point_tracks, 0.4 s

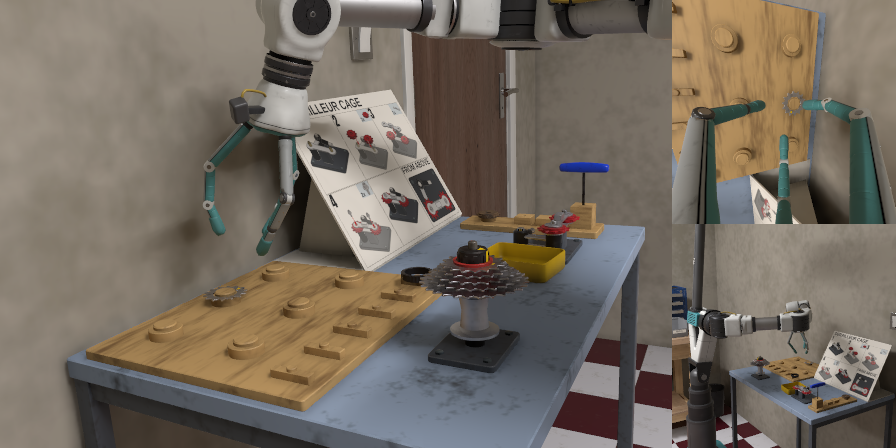R -113 13 879, -25 92 31, -48 -40 78, 65, tips 0 -39 199, 34 19 199, -33 19 199. Camera 322, -7 -97 -23
0: (269.1, 146.3, 0.841)
1: (262.3, 246.7, 0.846)
2: (237.7, 220.3, 0.912)
3: (0.000, -0.039, 0.199)
4: (0.034, 0.019, 0.199)
5: (-0.033, 0.019, 0.199)

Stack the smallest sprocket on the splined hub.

0: (215.4, 182.2, 0.891)
1: (234.3, 275.7, 0.885)
2: (208.6, 260.6, 0.954)
4: (0.034, 0.020, 0.199)
5: (-0.034, 0.020, 0.199)
